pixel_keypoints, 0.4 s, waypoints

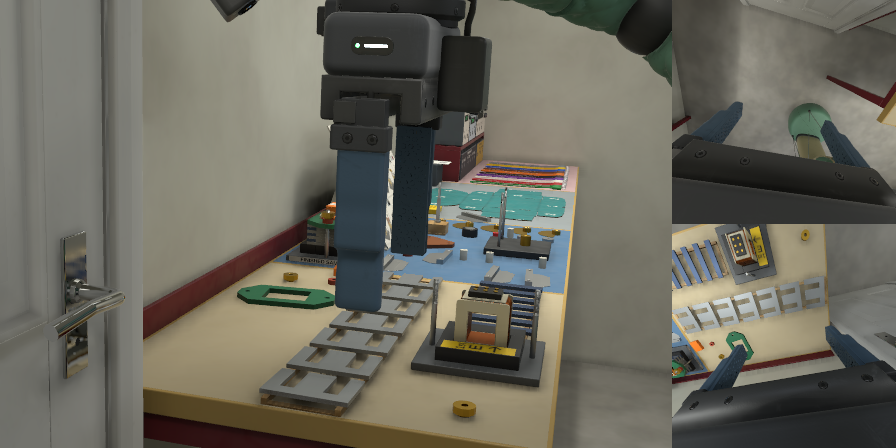R 19 -167 1127, -4 98 20, -27 18 -95, 110. L 27 16 451, -4 98 20, 27 -18 95, 110. Base. Camera 422, 4 -98 -19

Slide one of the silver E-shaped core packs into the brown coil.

R518169503526306503501312503 L563191506574506505522584506 B498512500
